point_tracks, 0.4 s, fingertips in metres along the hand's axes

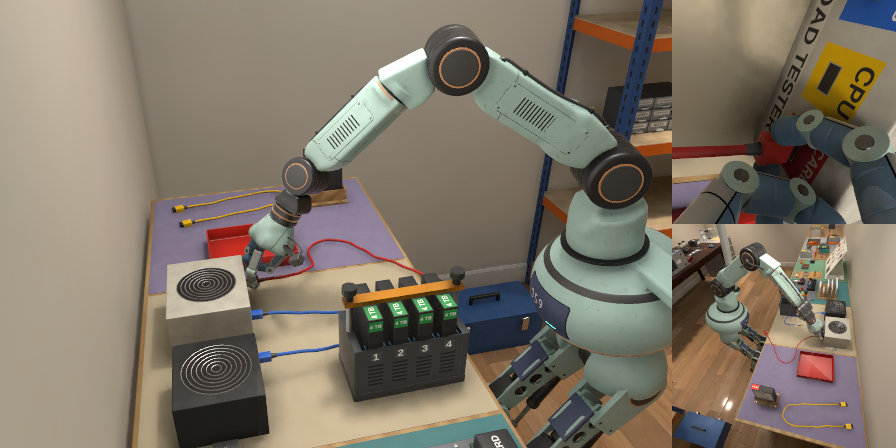R -178 114 1223, -48 82 31, -87 -39 -31, 24, tips 0 26 99, 17 -10 139, -12 -7 137. Base. Camera 757, -2 -87 -49
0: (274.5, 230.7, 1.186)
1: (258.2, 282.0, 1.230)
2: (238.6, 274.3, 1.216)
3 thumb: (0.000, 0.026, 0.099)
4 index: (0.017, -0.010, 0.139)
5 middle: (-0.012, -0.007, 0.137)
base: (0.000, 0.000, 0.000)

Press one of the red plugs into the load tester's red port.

0: (272.0, 232.1, 1.184)
1: (252.1, 281.8, 1.226)
2: (238.9, 276.2, 1.218)
3 thumb: (0.000, 0.027, 0.100)
4 index: (-0.010, -0.004, 0.128)
5 middle: (0.013, -0.007, 0.121)
